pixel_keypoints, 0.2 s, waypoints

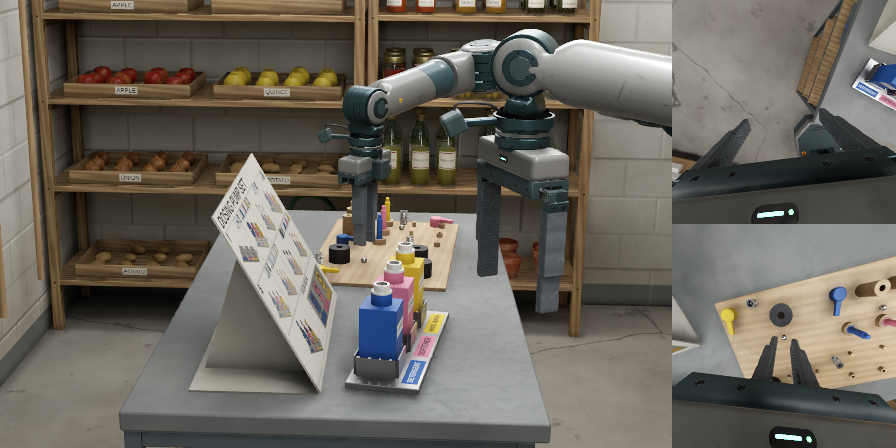R 55 26 2181, -1 96 27, 52 -23 83, 24. L 212 69 1320, 0 96 27, -36 -25 90, 128. Base. Camera 679, 0 -96 -27

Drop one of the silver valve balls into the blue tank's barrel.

R528434501 L682439500648559500711616500 B500500500
